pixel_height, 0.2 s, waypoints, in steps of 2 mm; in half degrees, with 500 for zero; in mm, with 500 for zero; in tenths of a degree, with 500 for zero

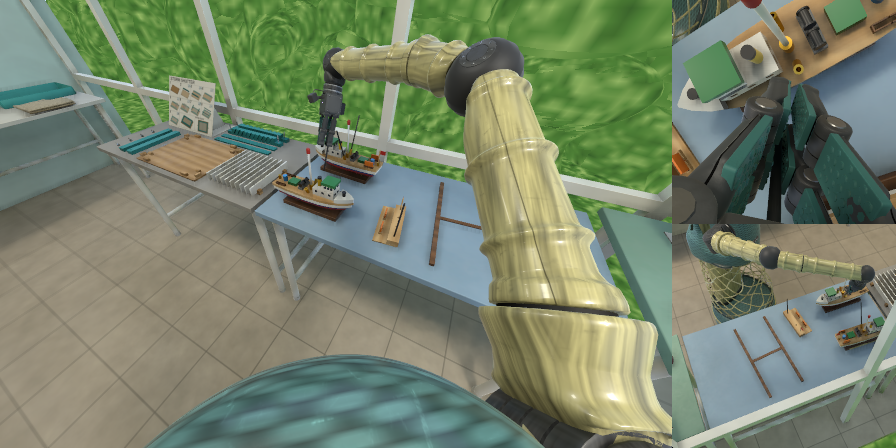R -40 358 784, -18 93 -33, -30 27 91, 5. Base. Camera 1407, 0 71 71, 100 0 0

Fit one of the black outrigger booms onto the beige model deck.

R318146512496499503495 B500500500
